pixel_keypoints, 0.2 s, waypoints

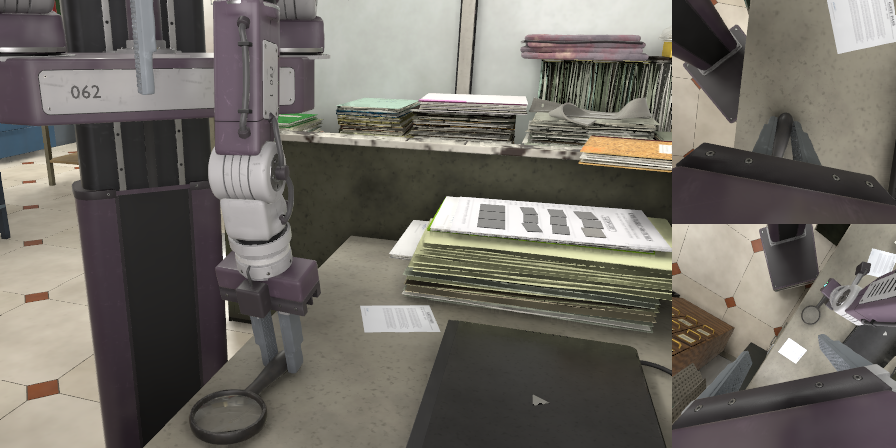R -224 -121 508, -1 95 30, 89 -12 43, 110. L -68 169 764, 9 86 50, 92 13 -38, 24. Camera 404, 1 -96 -30

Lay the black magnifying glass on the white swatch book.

R218099500150289500314284500 L432582500452699506439694494
